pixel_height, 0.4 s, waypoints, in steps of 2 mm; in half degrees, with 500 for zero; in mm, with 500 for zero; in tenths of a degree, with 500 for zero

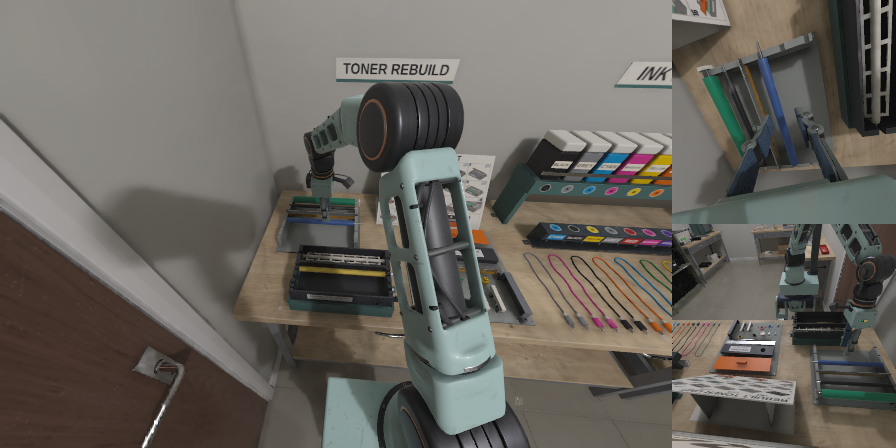R -35 532 601, 2 98 17, -8 17 -98, 40. Base. Camera 1560, 0 70 71, 100 0 0

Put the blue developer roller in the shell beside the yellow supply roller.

R318211500503499500500 B500500500
